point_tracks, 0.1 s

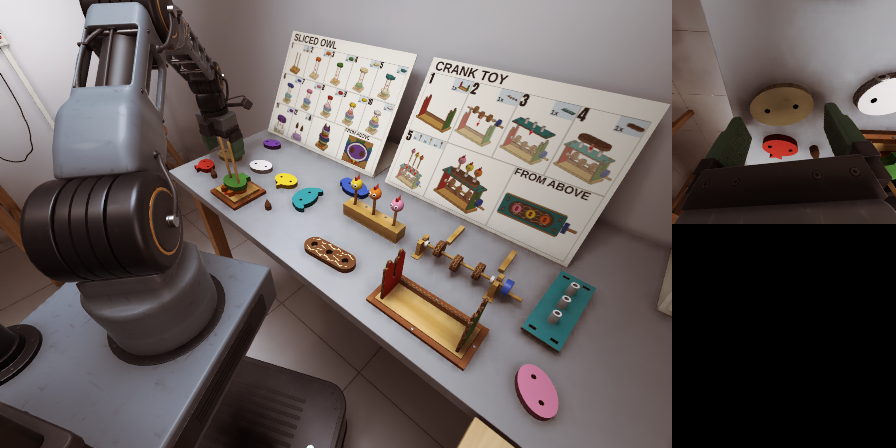R -311 -213 912, 2 74 67, 87 32 -39, 90. Base. Camera 1227, -2 -75 -67
0: (212.1, 104.9, 0.832)
1: (209.9, 142.7, 0.933)
2: (238.7, 151.7, 0.891)
base: (0.000, 0.000, 0.000)

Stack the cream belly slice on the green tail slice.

0: (213.4, 111.1, 0.842)
1: (211.1, 147.8, 0.944)
2: (239.6, 157.0, 0.901)
